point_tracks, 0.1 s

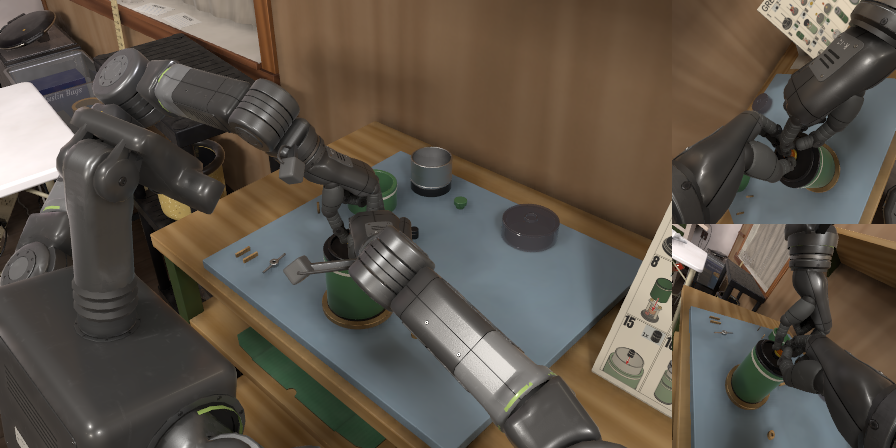R 43 58 947, 3 51 86, -6 -86 51, 0, tips 33 78 95, 28 102 124, 5 40 64, -10 38 59, -22 37 54. L 26 12 980, 6 81 58, -98 16 -12, 9, tips 17 -34 124, 25 -57 126, 6 -58 126, -10 -43 56, -22 -42 51. Base. Camera 745, -6 -81 -59
0: (367.3, 220.5, 0.843)
1: (366.7, 271.4, 0.941)
2: (365.5, 258.6, 0.952)
3: (0.033, 0.078, 0.095)
4: (0.028, 0.102, 0.124)
5: (0.005, 0.040, 0.064)
6: (-0.010, 0.038, 0.059)
7: (-0.022, 0.037, 0.054)
10: (349.1, 159.2, 0.910)
11: (343.3, 233.1, 0.978)
12: (362.9, 229.9, 0.982)
13: (0.017, -0.034, 0.124)
14: (0.025, -0.057, 0.126)
15: (0.006, -0.058, 0.126)
16: (-0.010, -0.043, 0.056)
17: (-0.022, -0.042, 0.051)
base: (0.000, 0.000, 0.000)

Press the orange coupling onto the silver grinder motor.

0: (367.1, 219.1, 0.839)
1: (367.2, 272.2, 0.935)
2: (366.0, 259.4, 0.946)
3: (0.033, 0.078, 0.094)
4: (0.025, 0.078, 0.126)
6: (-0.010, 0.037, 0.059)
7: (-0.022, 0.038, 0.055)
10: (349.0, 158.8, 0.911)
11: (346.1, 232.0, 0.980)
12: (359.7, 229.8, 0.983)
13: (0.016, -0.048, 0.120)
14: (0.022, -0.049, 0.123)
15: (0.006, -0.051, 0.122)
17: (-0.021, -0.042, 0.050)
base: (0.000, 0.000, -0.001)
